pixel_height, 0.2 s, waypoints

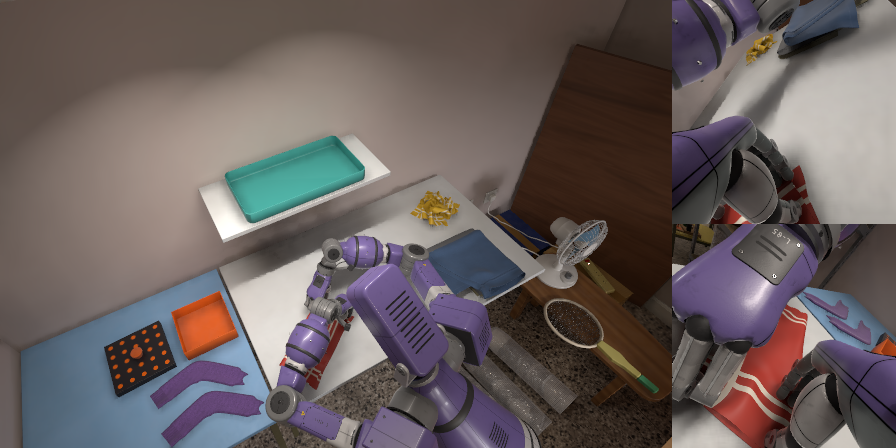R -98 1312 801, -1 100 1, -54 0 -84, 35, tips 15 21 125, 21 71 125, 4 71 125, -13 72 122. L -10 1312 744, -1 100 1, -51 0 -86, 23, tips 15 -27 125, 21 -64 126, 4 -65 125, -13 -66 121. Base. Camera 1329, -3 74 67, 100 3 0

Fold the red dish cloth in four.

R320304013499500500498t501502500i500500500m500500500 L344318013499500500491t500495500i500506500m500505500r500504500 B500500500
